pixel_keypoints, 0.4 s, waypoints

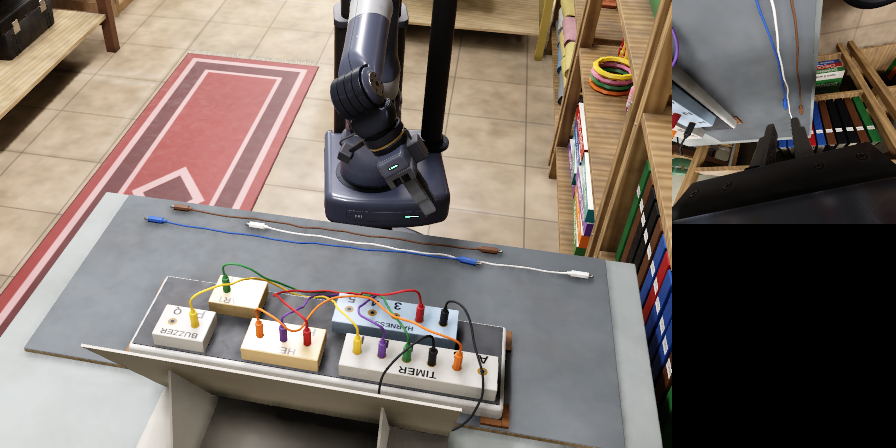R 154 -36 1250, 54 76 37, 13 -51 85, 22. Base. Camera 1022, 1 -77 -64

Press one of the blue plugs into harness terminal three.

R557442539597526532603503527 B500500500
